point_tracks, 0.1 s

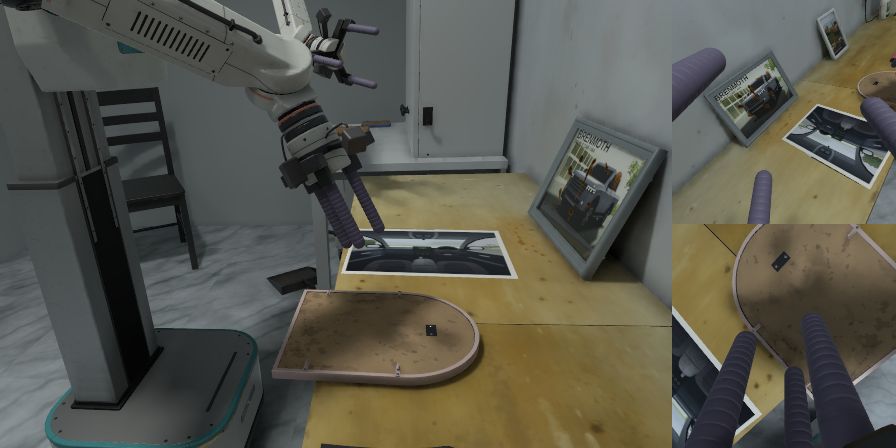R 34 16 639, 46 88 10, -16 19 -97, 42. L 58 -359 1019, 61 39 -69, -80 30 -52, 116. Camera 376, -5 -93 -36
0: (319.4, 156.2, 0.628)
1: (361.8, 229.8, 0.669)
2: (356.6, 239.5, 0.609)
10: (328.8, 52.4, 1.103)
11: (336.7, 63.5, 0.984)
12: (384.2, 56.3, 1.055)

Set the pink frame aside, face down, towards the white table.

0: (292.1, 172.1, 0.629)
1: (346.0, 238.8, 0.669)
2: (341.3, 248.5, 0.604)
10: (328.9, 52.4, 1.103)
11: (336.8, 63.5, 0.984)
12: (384.3, 56.3, 1.055)
